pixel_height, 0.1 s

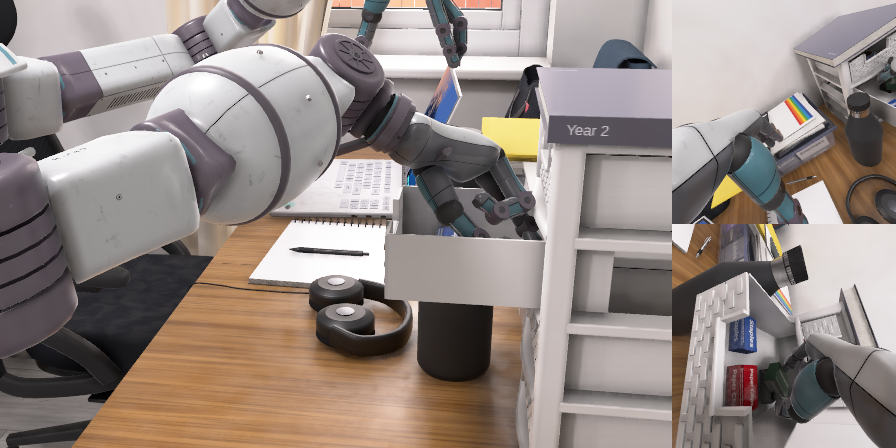R 177 347 867, 44 77 -46, 80 -10 59, 23, tips 19 39 154, 31 110 156, 8 54 93. L 103 210 1295, 0 100 0, -99 0 15, 119, tips 22 14 152, 30 -130 154, 6 -130 154. Camera 607, 0 35 94, 100 1 0

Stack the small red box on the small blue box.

R492225278500500500501t500501500i499501500m500500500 L405054397
